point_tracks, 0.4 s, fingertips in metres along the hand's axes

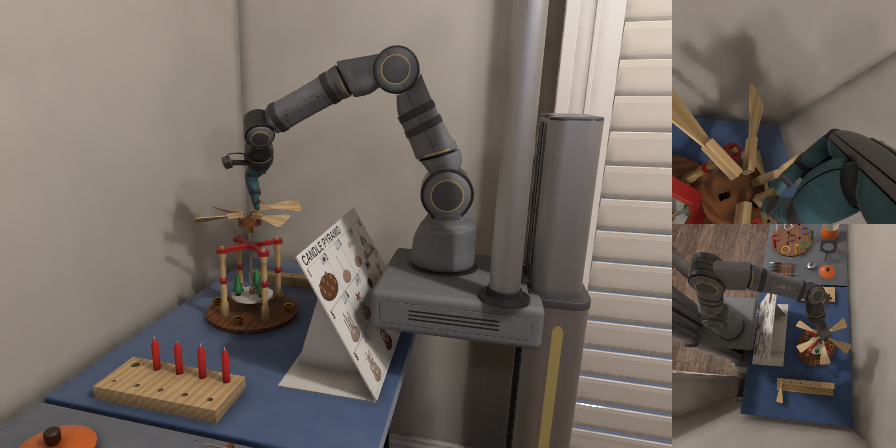R -194 -47 1205, 9 96 27, -32 -23 92, 0, tips 13 32 104, 13 48 105, 6 38 53. Base. Camera 537, 0 -97 -25
0: (248.5, 154.5, 1.172)
1: (256.0, 204.4, 1.196)
2: (254.6, 202.8, 1.214)
3 thumb: (0.013, 0.032, 0.104)
4 index: (0.013, 0.048, 0.105)
5 middle: (0.006, 0.038, 0.053)
base: (0.000, 0.000, 0.000)

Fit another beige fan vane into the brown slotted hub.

0: (248.3, 157.7, 1.175)
1: (256.4, 207.4, 1.198)
2: (255.1, 205.8, 1.216)
3 thumb: (0.013, 0.039, 0.102)
4 index: (0.014, 0.040, 0.102)
